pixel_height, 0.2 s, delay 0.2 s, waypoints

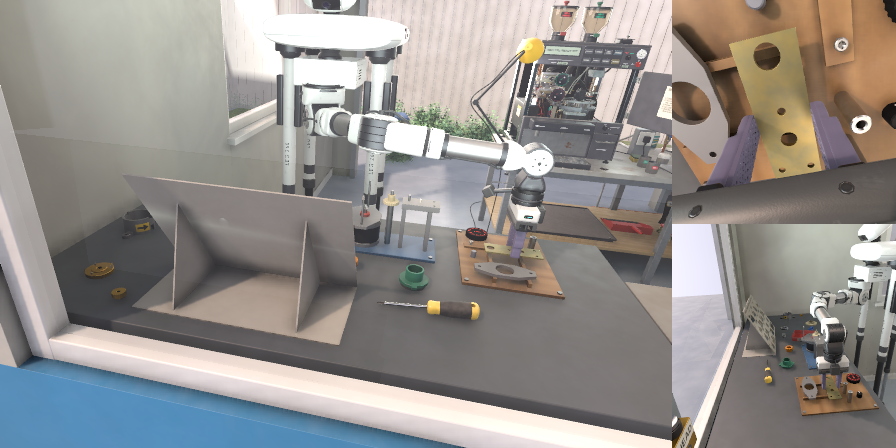R 458 469 894, 0 100 0, 21 0 98, 46. Base. Camera 517, 2 43 90, 100 -4 0

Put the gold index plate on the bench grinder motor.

R501209139500498500482 B499500500
